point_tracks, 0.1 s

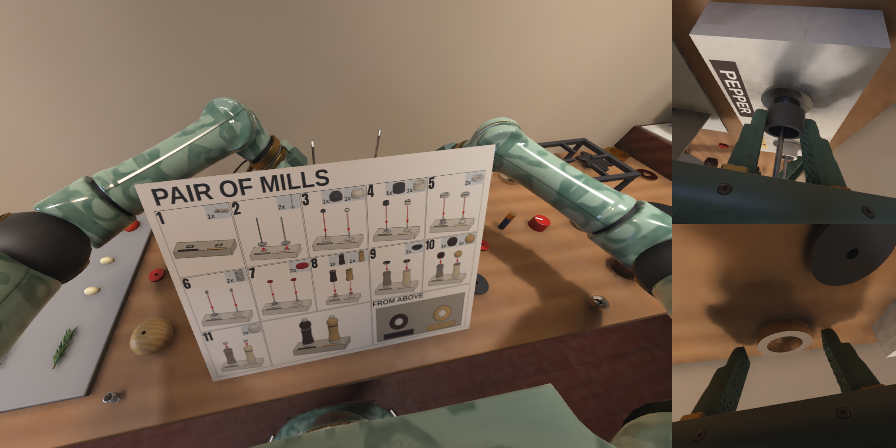R 233 -124 622, -26 8 96, -91 32 -27, 68. L -43 -62 523, 60 47 65, -8 -77 63, 32. Base. Head -9 51. Camera 432, 0 -63 -77
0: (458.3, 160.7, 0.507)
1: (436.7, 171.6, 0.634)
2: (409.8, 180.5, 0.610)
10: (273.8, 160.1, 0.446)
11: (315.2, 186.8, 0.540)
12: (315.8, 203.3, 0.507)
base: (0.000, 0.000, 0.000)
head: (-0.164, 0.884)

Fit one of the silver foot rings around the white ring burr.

0: (452.0, 161.3, 0.522)
1: (432.2, 171.8, 0.649)
2: (405.8, 180.5, 0.625)
10: (274.6, 163.6, 0.451)
11: (315.6, 194.3, 0.535)
12: (315.8, 200.6, 0.523)
head: (-0.163, 0.884)
